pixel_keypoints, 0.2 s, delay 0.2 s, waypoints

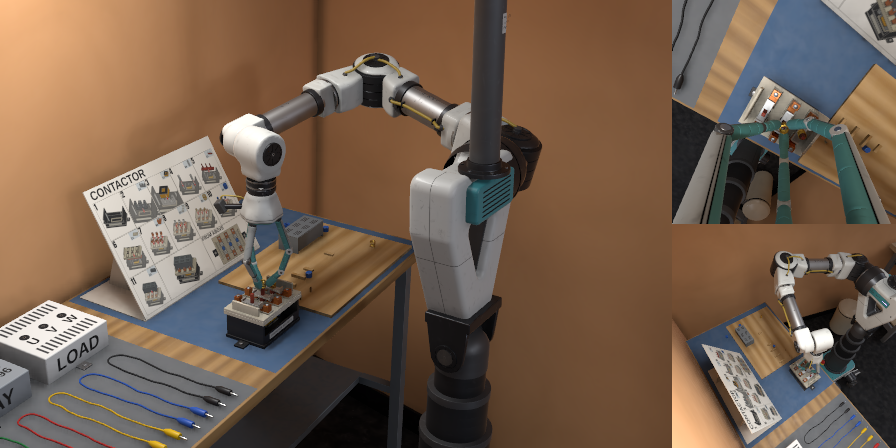R -152 118 2002, -2 91 42, 46 -37 81, 10, tips 0 -12 199, 10 6 199, -10 6 199. Base. Camera 1886, 2 -91 -42

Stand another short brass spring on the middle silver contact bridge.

R425517504424597505429591501t500505499i493495497m507496498 B499500500
